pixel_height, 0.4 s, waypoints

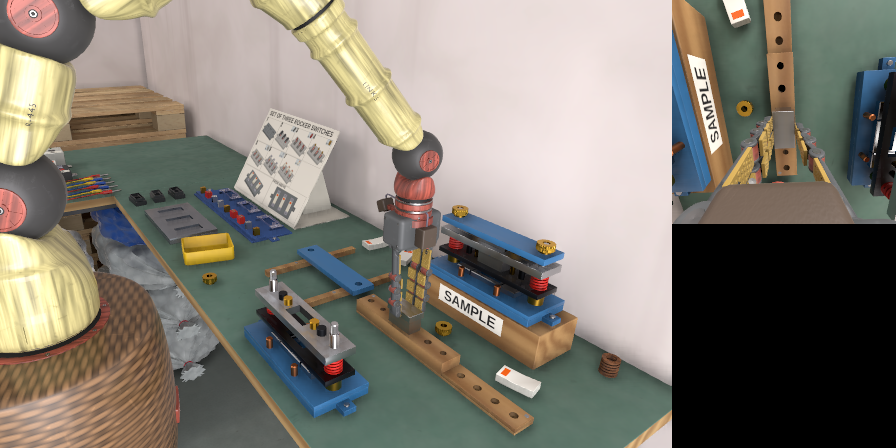R 139 490 811, 1 100 0, -84 0 -55, 34. Base. Camera 570, 1 38 92, 100 -2 0

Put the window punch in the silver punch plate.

R403265155500500500488 B500500500
